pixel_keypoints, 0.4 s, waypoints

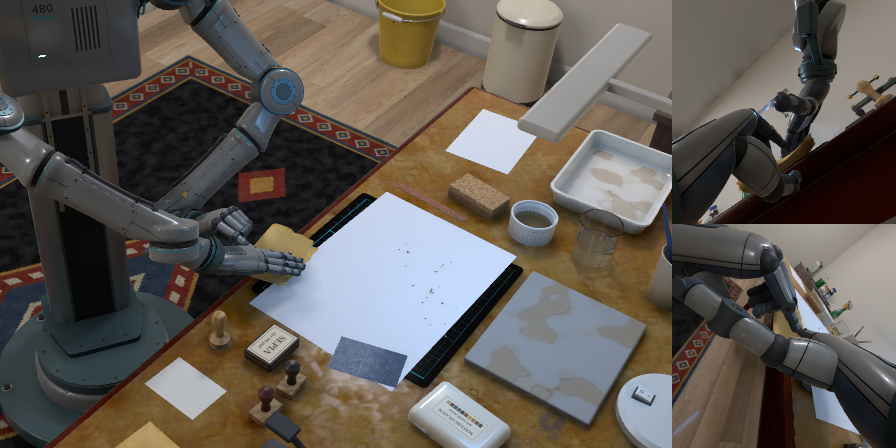R -150 126 1602, 18 80 57, 80 -46 39, 93, tips 123 8 34, 27 141 91, 4 150 97, -17 141 93, -39 120 81. L -163 58 1631, 75 63 -19, -33 61 72, 19, tips 15 -21 122, 15 -74 123, 6 -36 87, -9 -31 78, -18 -32 70. Camera 1104, 7 -77 -64

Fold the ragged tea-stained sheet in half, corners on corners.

R399524500389627500441581500t500500500i500499501m500500500r500500500l499500499 L371475508415546508421527508t500500500i500500500m500499500r500500499l500500501
